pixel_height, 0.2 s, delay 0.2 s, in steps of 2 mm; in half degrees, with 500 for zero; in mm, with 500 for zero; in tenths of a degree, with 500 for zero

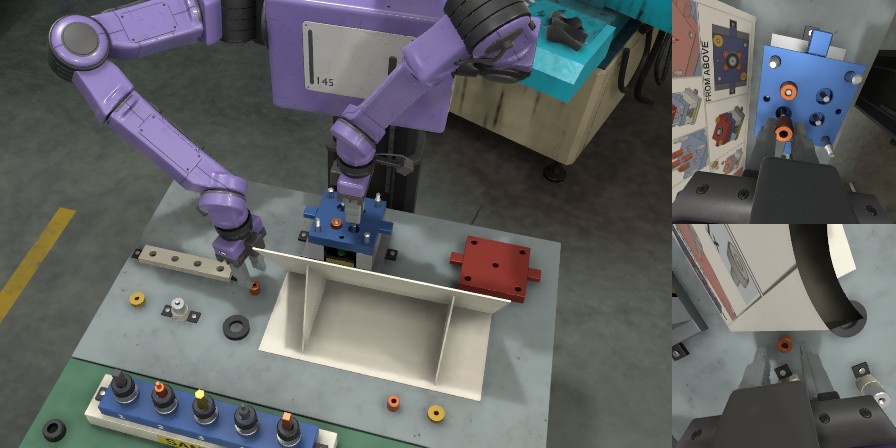R -165 1091 793, 15 99 -8, -50 0 -87, 37. L 37 1007 880, 0 100 0, 26 0 97, 21. Base. Camera 1975, 0 77 64, 100 0 0

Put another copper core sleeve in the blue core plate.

R252280428 L354215477499500500479 B500500500
